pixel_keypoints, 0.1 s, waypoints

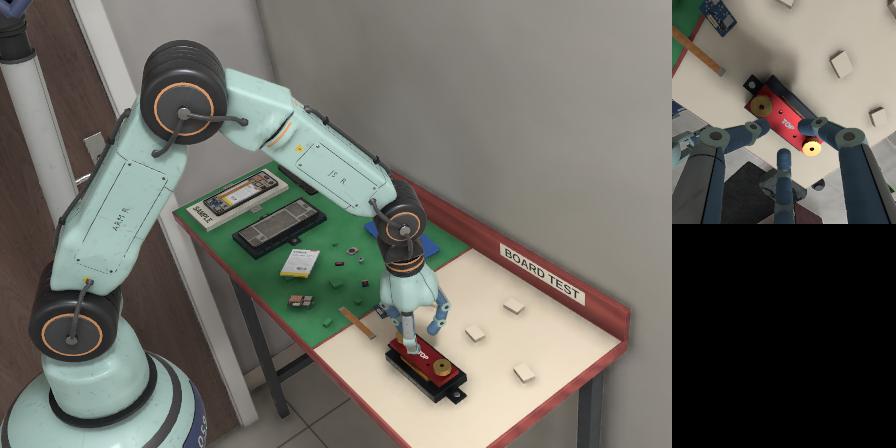R 132 180 1203, 18 78 59, 74 29 -61, 37, tips 0 -27 147, 23 13 147, -23 13 147. Base. Camera 959, -18 -79 -59

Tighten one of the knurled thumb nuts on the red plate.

R576587492567661489602674494t500500500i500500500m500500500 B500500500
